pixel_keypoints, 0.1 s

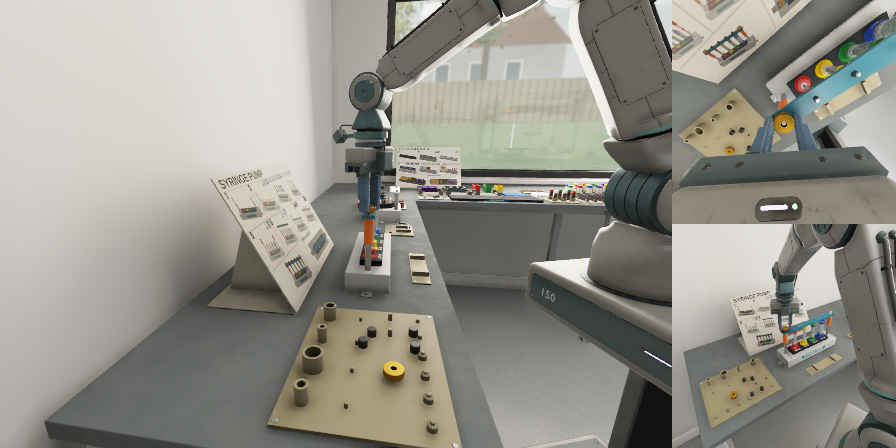R 72 -40 686, 1 97 26, 65 -20 73, 29. Camera 338, -1 -96 -26

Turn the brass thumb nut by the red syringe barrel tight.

R532385501528471522536470480
